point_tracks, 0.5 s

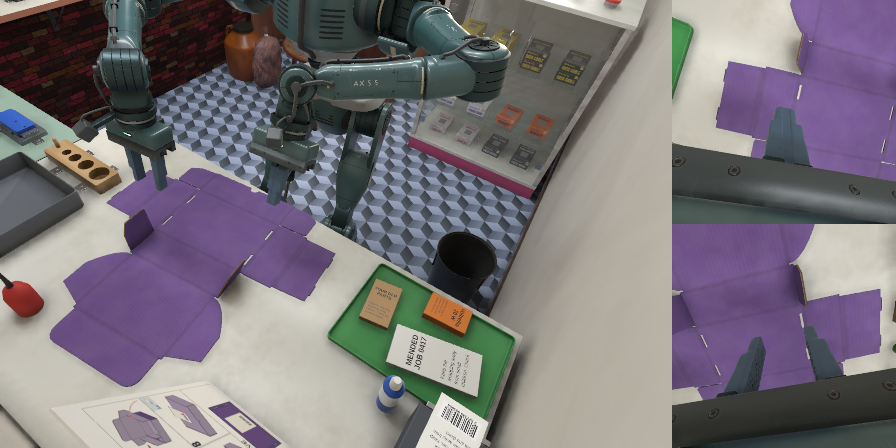R -354 -87 759, -13 73 67, -89 -38 25, 43. L -116 -50 746, -26 87 42, -89 -38 25, 0. Base. Camera 1495, 8 -66 -74
0: (136.0, 120.3, 0.679)
1: (162.2, 183.2, 0.751)
2: (136.3, 171.4, 0.767)
10: (286.5, 134.7, 0.696)
11: (268.6, 194.4, 0.749)
12: (277.7, 198.4, 0.744)
base: (0.000, 0.000, 0.000)

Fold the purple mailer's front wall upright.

0: (165.7, 152.0, 0.734)
1: (199.1, 208.5, 0.809)
2: (158.6, 189.8, 0.834)
10: (311.4, 128.3, 0.847)
11: (289.4, 179.6, 0.875)
12: (297.4, 183.0, 0.870)
